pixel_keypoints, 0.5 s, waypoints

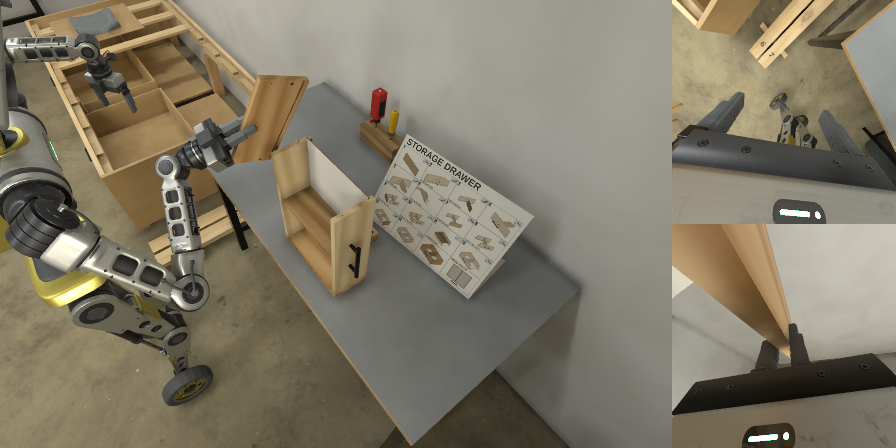R -197 -226 856, 88 -47 -8, -42 -85 31, 15. L -755 -412 1305, 0 60 80, 95 24 -18, 105. Base. Camera 1001, 0 -60 -80

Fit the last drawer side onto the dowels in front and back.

R384378449436365456434351437 L267275500 B500500500
